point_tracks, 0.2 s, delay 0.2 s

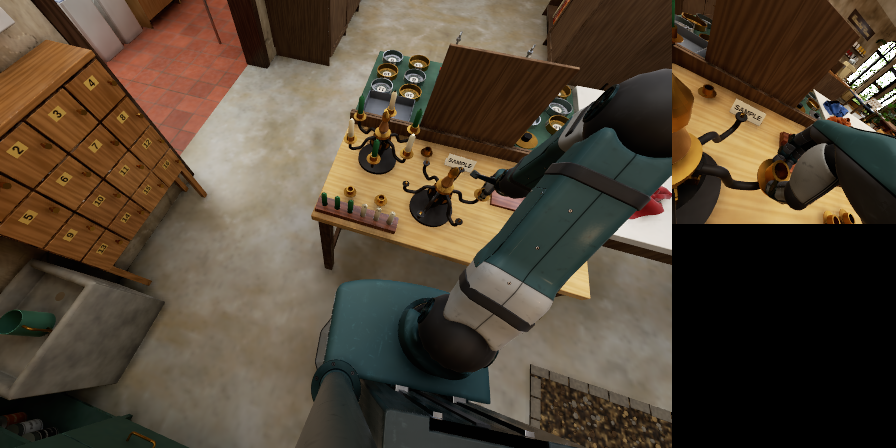R 485 -103 853, -6 39 92, 67 -67 33, 21, tips 15 27 124, 24 63 125, 7 63 124. Base. Camera 886, 0 -43 -90
0: (508.4, 170.2, 0.743)
1: (480.7, 195.4, 0.846)
2: (486.7, 187.6, 0.860)
3: (0.015, 0.027, 0.124)
4: (0.024, 0.063, 0.125)
5: (0.007, 0.063, 0.124)
base: (0.000, 0.000, 0.000)

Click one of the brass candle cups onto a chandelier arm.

0: (511.6, 170.3, 0.742)
1: (484.5, 193.8, 0.848)
2: (488.4, 188.9, 0.857)
3: (0.017, 0.058, 0.113)
4: (0.021, 0.047, 0.119)
5: (0.006, 0.051, 0.119)
